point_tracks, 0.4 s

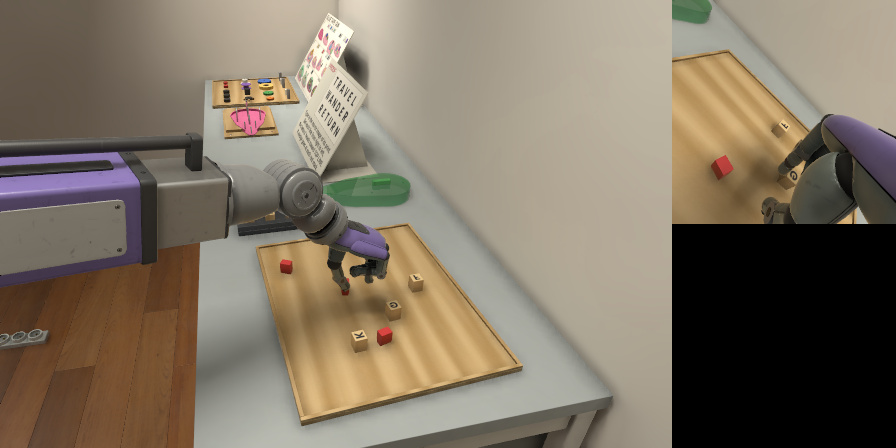R 35 91 772, -1 84 54, 91 -22 35, 11, tips 15 26 122, 15 69 123, 7 36 87, -9 32 79, -18 32 70. Base. Camera 1385, 1 -85 -53
0: (358.9, 216.3, 0.708)
1: (347.9, 281.4, 0.767)
2: (365.0, 276.4, 0.778)
3: (0.015, 0.026, 0.122)
4: (0.015, 0.069, 0.123)
5: (0.007, 0.036, 0.087)
6: (-0.009, 0.032, 0.079)
7: (-0.018, 0.032, 0.070)
base: (0.000, 0.000, 0.000)

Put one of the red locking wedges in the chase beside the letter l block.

0: (386.5, 251.4, 0.659)
1: (372.7, 318.6, 0.717)
2: (390.3, 312.3, 0.729)
3: (0.015, 0.027, 0.122)
4: (0.015, 0.070, 0.123)
5: (0.007, 0.036, 0.086)
6: (-0.009, 0.031, 0.078)
7: (-0.018, 0.032, 0.071)
